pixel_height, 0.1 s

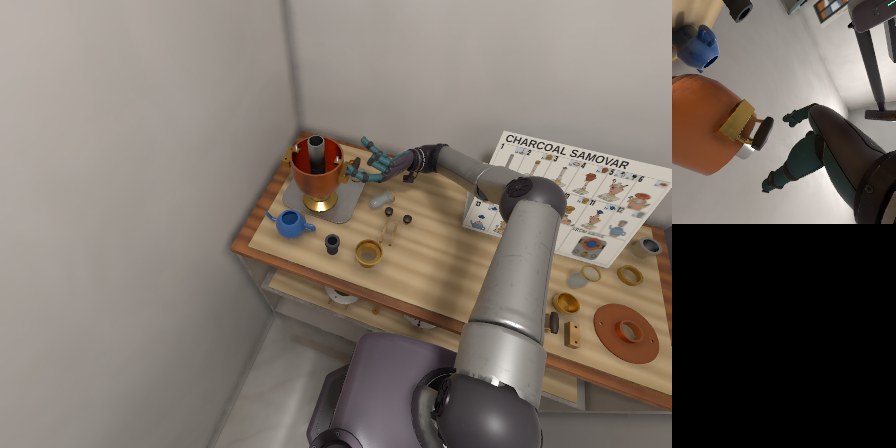R 57 594 557, -90 -28 34, -35 -1 -94, 96, tips 15 -11 123, 23 102 125, 6 100 125, -10 40 66, -22 39 60. Base. Camera 856, 0 86 51, 100 0 0

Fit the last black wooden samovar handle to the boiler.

R358156262500501499500t500505500i501497499m500498500r500500499l501500500
